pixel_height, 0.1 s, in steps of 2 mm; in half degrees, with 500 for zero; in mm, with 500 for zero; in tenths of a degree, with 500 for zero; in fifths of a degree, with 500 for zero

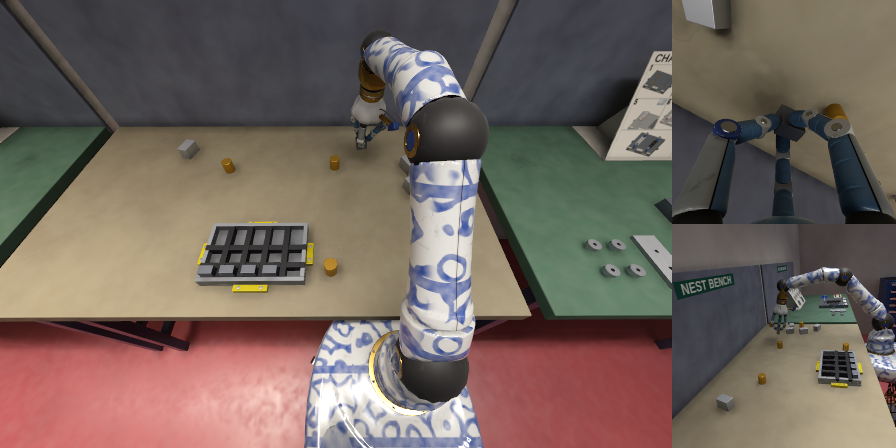R 84 462 638, -1 98 20, -99 2 -17, 16, tips 0 -14 145, 15 7 146, -16 7 146. Base. Head 0 55. Camera 1416, 0 82 57, 100 0 0

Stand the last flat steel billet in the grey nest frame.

R356148480496502502485t500507497i484496492m516494492 B500500500 E499500
